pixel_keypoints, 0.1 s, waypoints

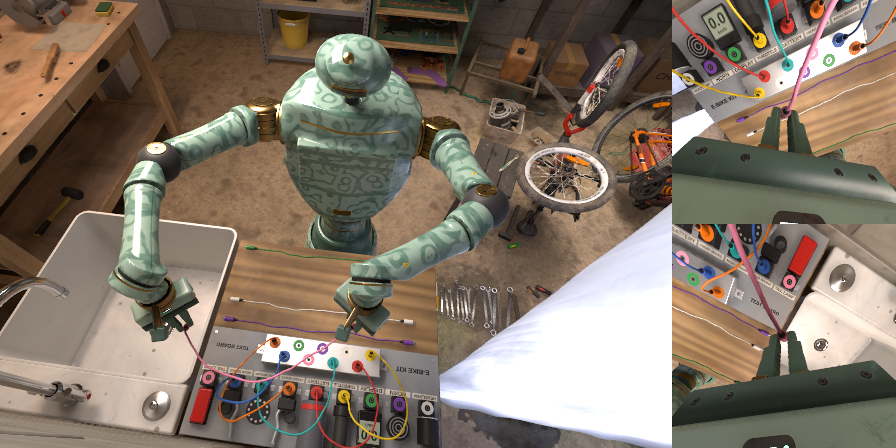R -341 223 782, 5 63 77, -83 46 -33, 11. L 42 228 793, -10 61 79, -71 -60 37, 11. Base. Camera 997, 3 -55 -83

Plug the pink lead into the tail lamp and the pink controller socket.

R320617491350657481341664485 L518615495505649485512659490 B500500500
